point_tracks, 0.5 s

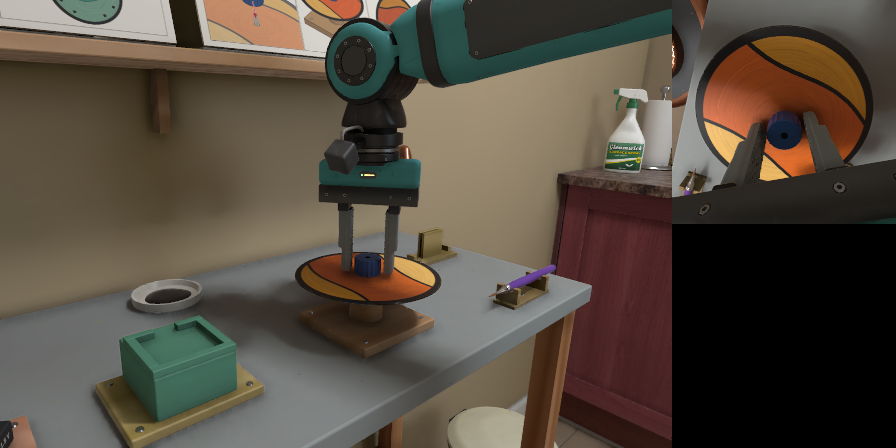R 38 44 562, -1 97 25, -98 -6 18, 39. Camera 265, 2 -97 -25
0: (370.0, 159.2, 0.533)
1: (391.5, 261.7, 0.557)
2: (342.5, 258.0, 0.568)

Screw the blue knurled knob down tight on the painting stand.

0: (370.7, 159.5, 0.532)
1: (378.1, 253.6, 0.587)
2: (354.8, 267.0, 0.538)
